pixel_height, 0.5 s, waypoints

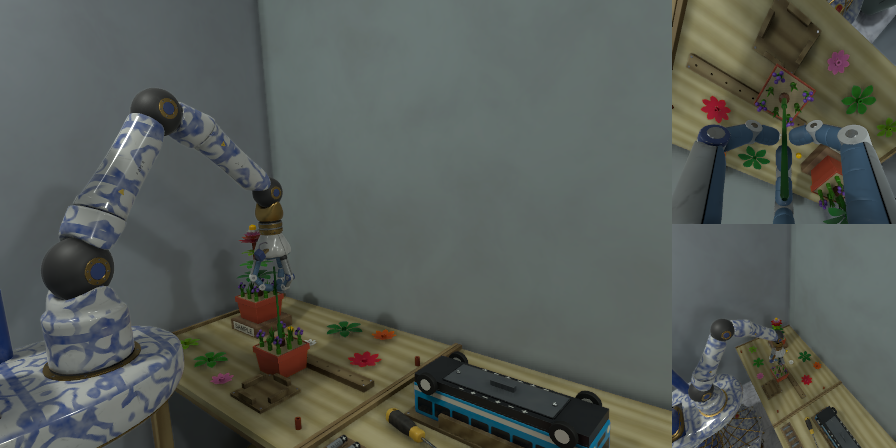R -177 380 1182, 0 100 0, -75 0 67, 13, tips 0 -14 132, 12 8 132, -13 7 132. Base. Camera 599, -1 18 98, 100 6 0

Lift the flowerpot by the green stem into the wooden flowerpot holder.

R275289219500379500487t500507500i494496500m506497500 B500500500
